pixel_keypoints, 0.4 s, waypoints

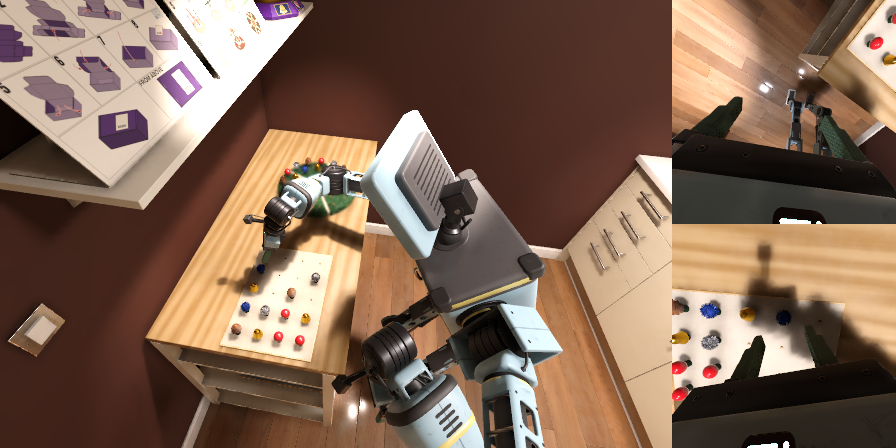R -250 98 1106, -36 66 66, -14 -73 67, 56. L 81 352 677, -3 68 73, -18 -73 66, 110. Base. Camera 1837, 3 -68 -73

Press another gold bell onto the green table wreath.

R422539471417586469414560469 L544712500529696500545792500 B500500500
